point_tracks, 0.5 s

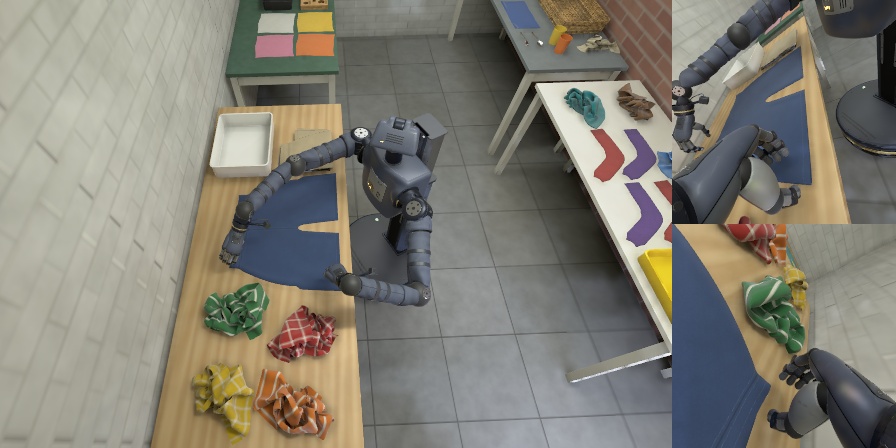R -435 133 1522, -42 50 76, -7 82 -57, 44, tips 15 17 124, 21 76 125, 4 76 125, -12 77 122, -27 79 109. L 17 224 1432, 1 53 85, 45 75 -47, 44, tips 15 -17 124, 21 -76 125, 4 -76 126, -12 -77 122, -27 -79 109. Base. Camera 1423, -1 -53 -85
0: (237.9, 241.5, 1.430)
1: (233.6, 248.1, 1.540)
2: (230.1, 261.2, 1.503)
3: (0.015, 0.017, 0.124)
4: (0.021, 0.076, 0.125)
5: (0.004, 0.076, 0.125)
6: (-0.012, 0.077, 0.122)
7: (-0.027, 0.079, 0.109)
10: (339.4, 266.5, 1.331)
11: (343.1, 286.1, 1.417)
12: (335.6, 272.7, 1.448)
13: (0.015, -0.017, 0.124)
14: (0.021, -0.076, 0.125)
15: (0.004, -0.076, 0.126)
16: (-0.012, -0.077, 0.122)
17: (-0.027, -0.079, 0.109)
base: (0.000, 0.000, 0.000)

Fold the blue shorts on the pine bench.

0: (238.9, 244.6, 1.449)
1: (234.5, 250.9, 1.558)
2: (231.5, 263.9, 1.523)
3: (0.015, 0.018, 0.124)
4: (0.021, 0.076, 0.126)
6: (-0.012, 0.076, 0.122)
10: (335.8, 266.8, 1.376)
11: (336.9, 286.5, 1.461)
12: (335.0, 272.2, 1.494)
17: (-0.027, -0.078, 0.109)
